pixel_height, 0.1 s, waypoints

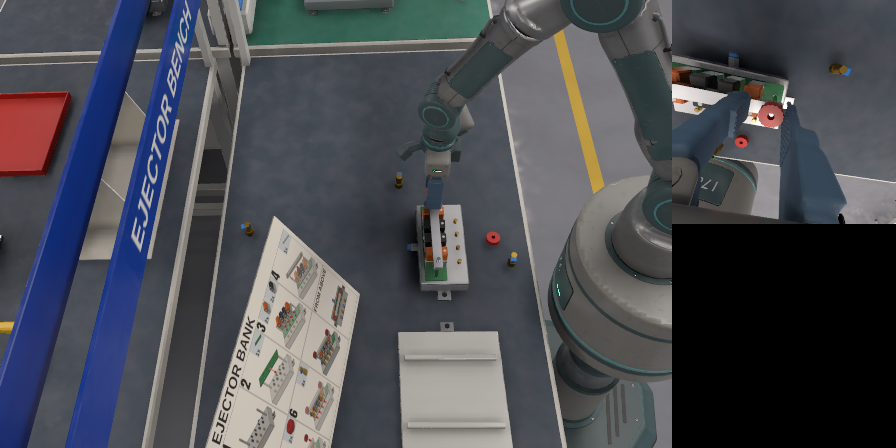R 143 1116 840, 0 100 0, 10 0 99, 42. Base. Camera 1227, -5 83 56, 100 6 0

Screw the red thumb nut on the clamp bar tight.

R430183110500462500500 B500500500
